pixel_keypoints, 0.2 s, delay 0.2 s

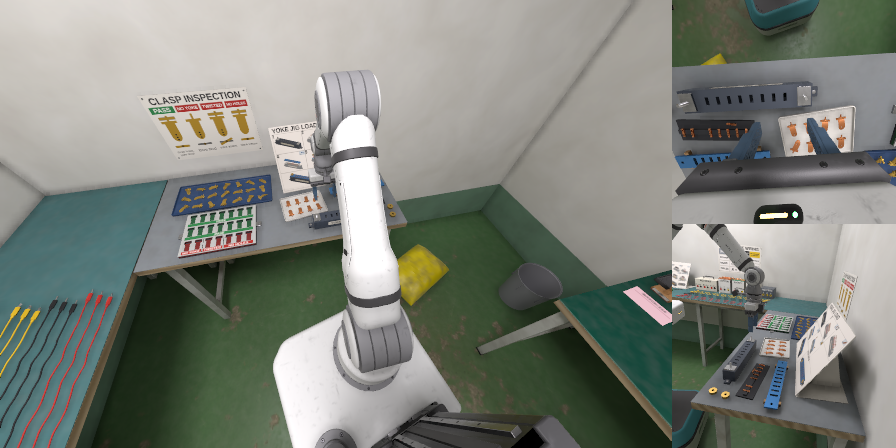R -43 -116 897, 0 64 76, -97 19 -16, 65. Camera 766, 0 -64 -77

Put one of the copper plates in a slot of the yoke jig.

R476417527488451524468455526
